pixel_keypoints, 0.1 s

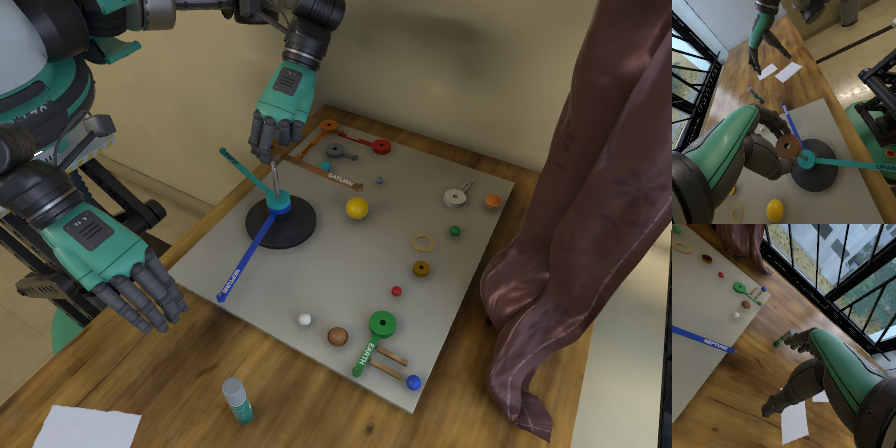R -248 83 560, 0 67 74, 86 37 -34, 96, tips 15 -12 123, 21 106 124, 4 106 125, -13 107 122, -28 104 102. L -107 -131 720, -16 62 77, 34 -70 63, 36, tips 15 -21 124, 24 -71 125, 6 -73 125, -10 -42 56, -22 -42 51. Base. Camera 641, 0 -68 -74

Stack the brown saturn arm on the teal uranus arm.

R272503500 L439295508440376501430397514t502479495i499511498m500509497r500500500l500500500 B500500500
